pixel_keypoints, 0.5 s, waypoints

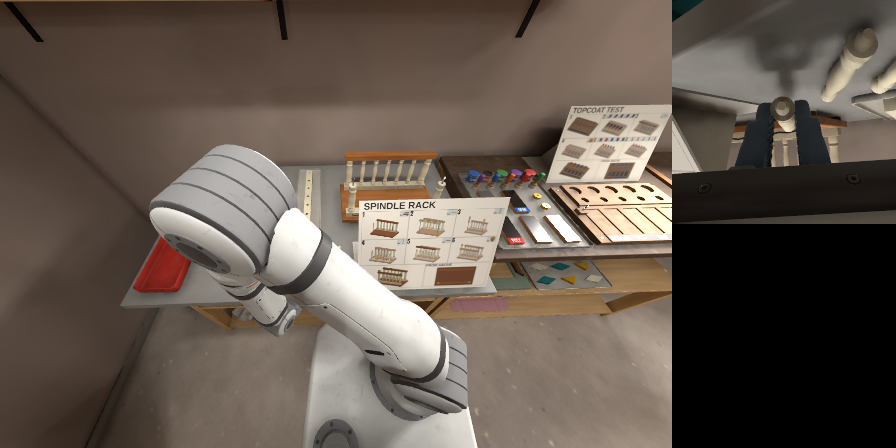R -49 166 710, 38 -18 90, -88 -37 30, 16. Base. Camera 706, 0 -62 -79

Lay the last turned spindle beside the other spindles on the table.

R466609536486584535482581528
